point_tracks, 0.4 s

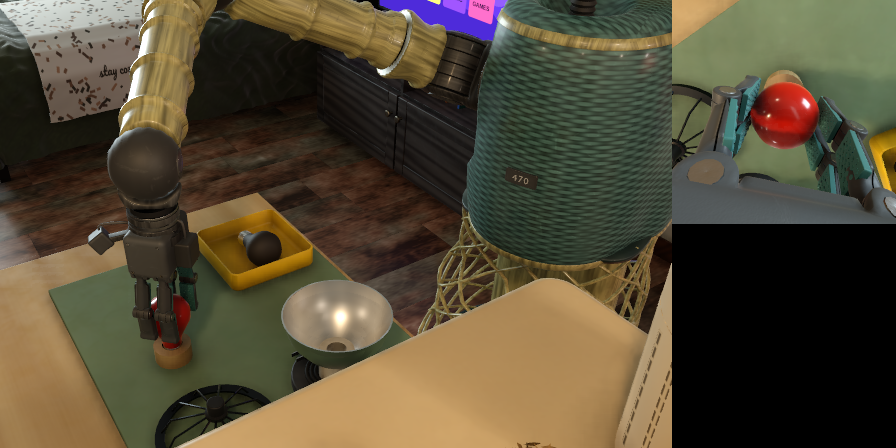R -227 122 987, 0 84 55, 20 -54 82, 57. Camera 731, 1 -84 -54
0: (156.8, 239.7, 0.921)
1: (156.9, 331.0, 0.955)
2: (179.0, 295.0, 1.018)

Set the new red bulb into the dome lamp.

0: (154.0, 220.9, 0.905)
1: (155.2, 313.7, 0.941)
2: (176.1, 279.5, 1.002)
